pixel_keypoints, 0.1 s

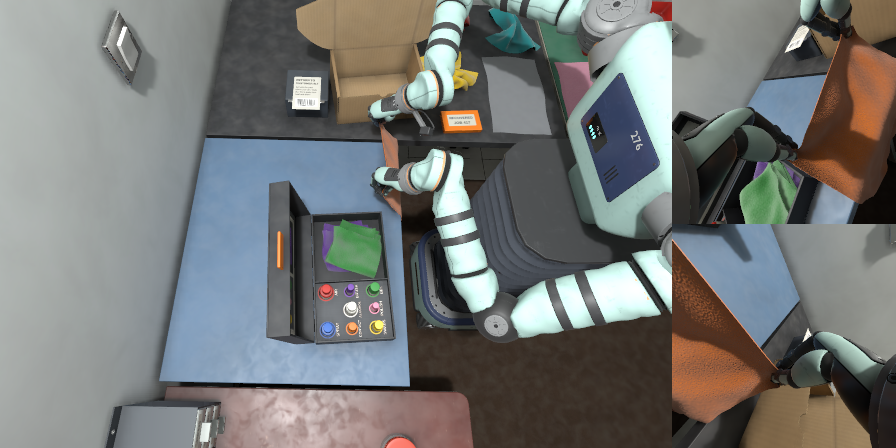R 112 -267 946, 1 7 100, -100 -4 1, 0, tips 13 36 105, 18 42 106, 4 38 105. L 113 -78 866, -1 39 92, 90 41 -16, 0, tips 12 -35 106, 19 -42 106, 6 -40 105. Base. Camera 870, 2 -39 -92

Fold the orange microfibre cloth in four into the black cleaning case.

R540320504539347503532347503t503526488i498481491m500493496 L546411505543453505535448505t504471487i496519491m499507496 B500500500
